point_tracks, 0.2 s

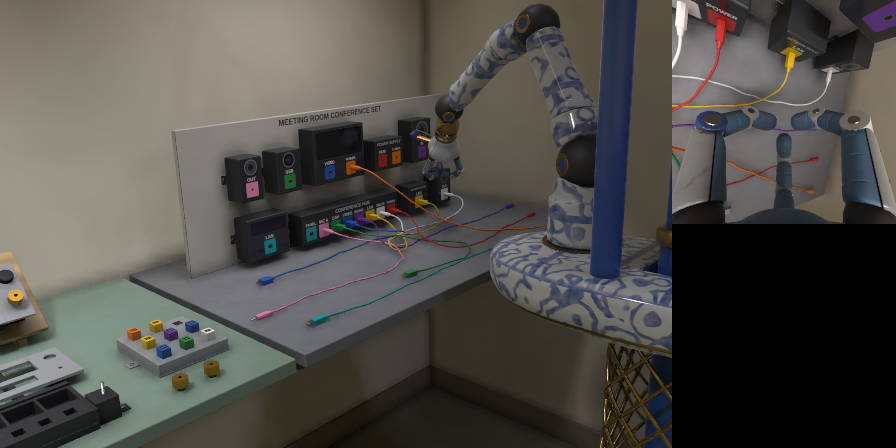R 303 -143 1896, 3 63 78, 85 -42 31, 19, tips 0 -18 132, 15 9 133, -15 9 133. Base. Camera 526, -5 -96 -26
0: (443.5, 143.5, 1.803)
1: (434.0, 176.2, 1.890)
2: (444.9, 170.9, 1.902)
3: (0.000, -0.018, 0.132)
4: (0.015, 0.009, 0.133)
5: (-0.015, 0.009, 0.133)
base: (0.000, 0.000, 0.000)

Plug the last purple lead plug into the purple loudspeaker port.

0: (454.5, 147.4, 1.836)
1: (447.9, 179.1, 1.925)
2: (459.7, 174.1, 1.932)
3: (0.000, -0.018, 0.133)
5: (-0.016, 0.008, 0.133)
